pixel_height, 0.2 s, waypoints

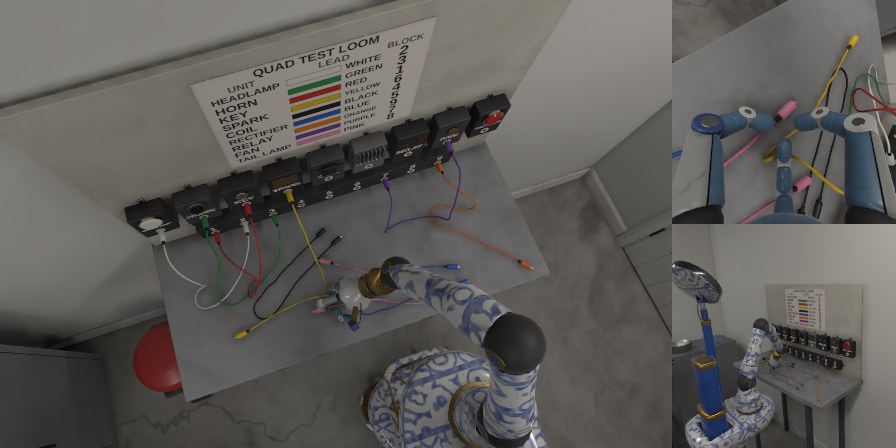R -21 1194 178, -62 77 -18, -61 -32 73, 26, tips 0 -21 133, 18 10 133, -18 11 133. Base. Camera 1225, 0 95 32, 100 0 0

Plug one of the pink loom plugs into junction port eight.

R323307020500502500501t500499500i499500500m499500500 B500500500
